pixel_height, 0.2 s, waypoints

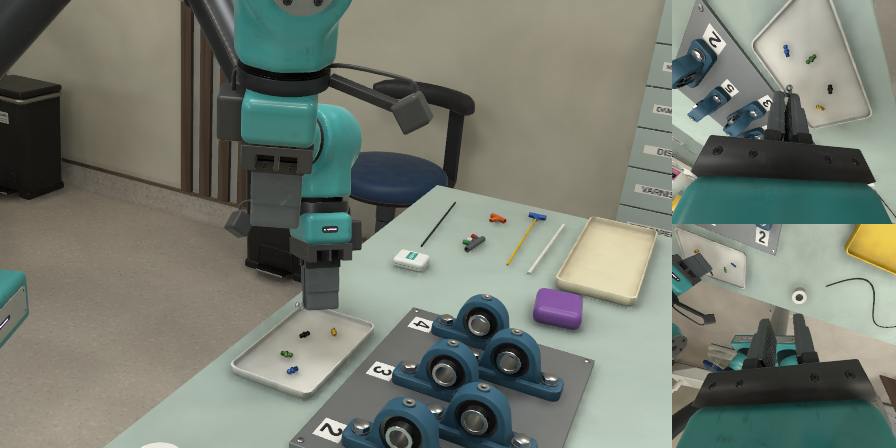R -32 228 598, -1 99 13, 1 13 -99, 24. L 14 435 829, 8 95 -30, -25 31 92, 5. Camera 521, 3 38 93, 100 -7 0

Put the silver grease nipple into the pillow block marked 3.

R289217262512497501500 L317287099490466516499
